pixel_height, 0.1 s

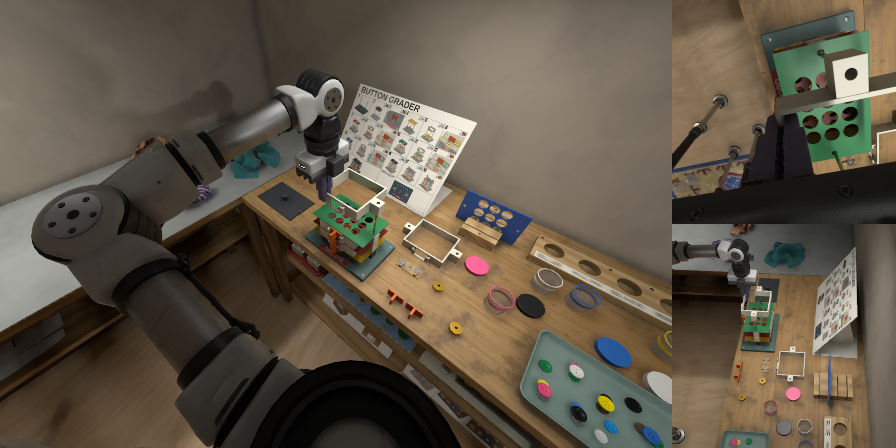R -26 394 459, 1 100 0, 68 0 73, 3. Base. Head 10 47. Camera 593, 0 73 68, 100 0 0

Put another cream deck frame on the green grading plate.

R324196193500500500497 E501500
